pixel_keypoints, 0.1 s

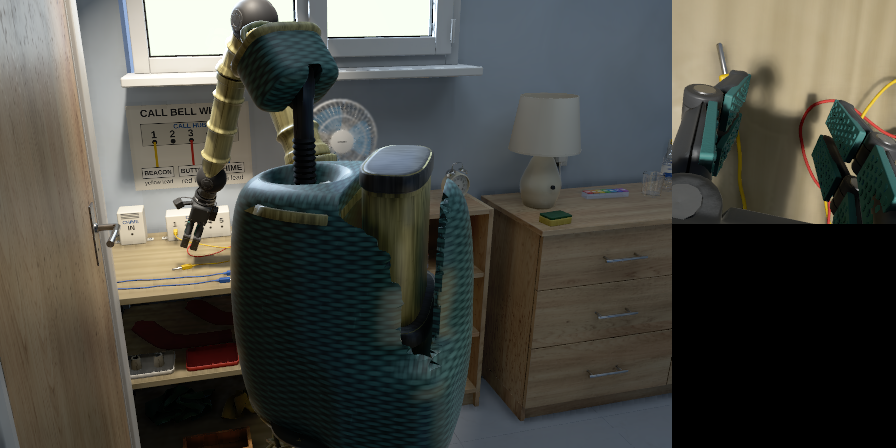R -450 41 1814, -38 76 53, -4 -58 81, 60. Base. Camera 707, -1 -95 -32

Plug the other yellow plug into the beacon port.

R369480487360538488358513486 B500500500
